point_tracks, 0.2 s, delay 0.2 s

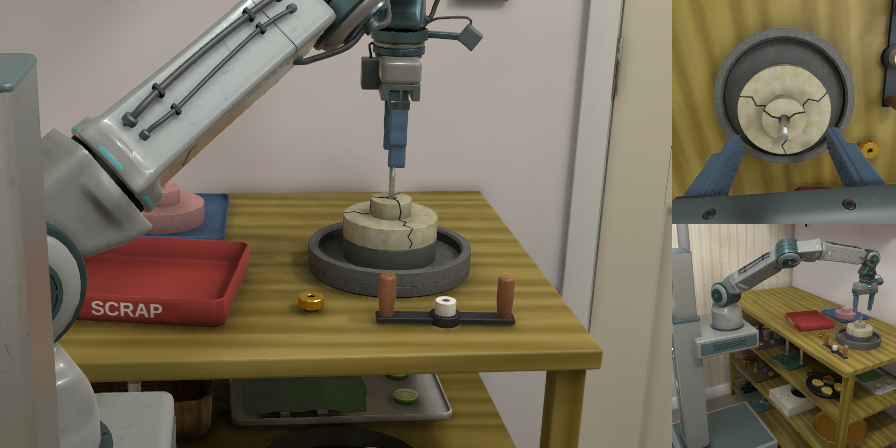R 73 -94 1404, -3 95 32, 3 32 -95, 74. Base. Camera 519, 2 -95 -32
0: (397.7, 52.4, 1.365)
1: (390.5, 138.2, 1.448)
2: (396.1, 157.8, 1.359)
base: (0.000, 0.000, 0.000)

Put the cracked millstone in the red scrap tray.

0: (395.5, 94.6, 1.382)
1: (388.5, 177.0, 1.465)
2: (393.9, 198.8, 1.376)
